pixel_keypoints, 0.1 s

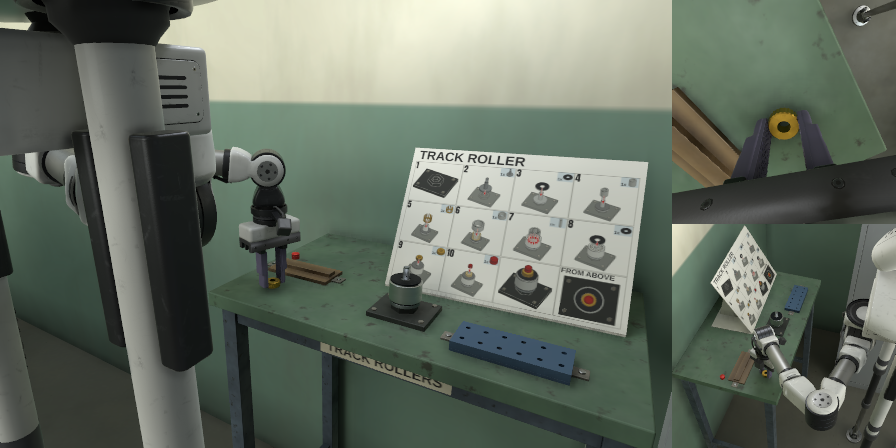R -128 109 907, 0 96 30, -78 19 -60, 28. Base. Camera 387, 0 -96 -29

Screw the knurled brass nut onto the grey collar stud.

R432464486443549483427555490
